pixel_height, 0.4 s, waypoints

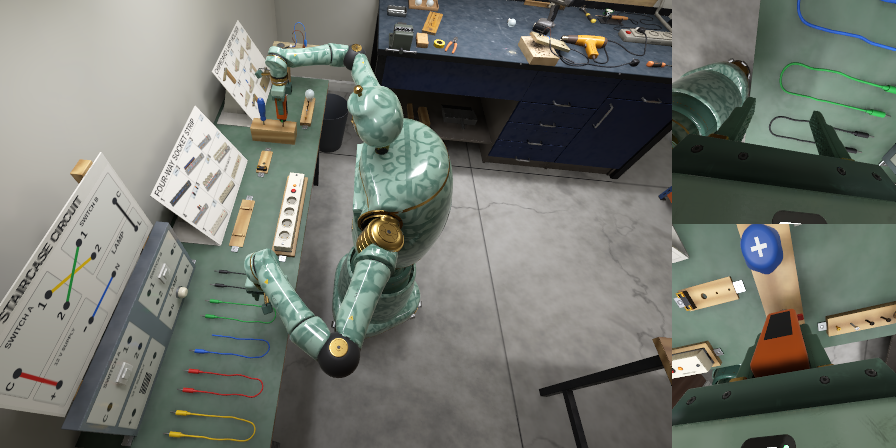R -172 918 1185, 0 100 1, 8 -1 100, 42. L -142 994 392, 0 100 0, -100 0 7, 72. Base. Camera 1085, 5 83 56, 100 -6 0

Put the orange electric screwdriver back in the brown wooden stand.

R281107166500500500490 L270297090 B500500500
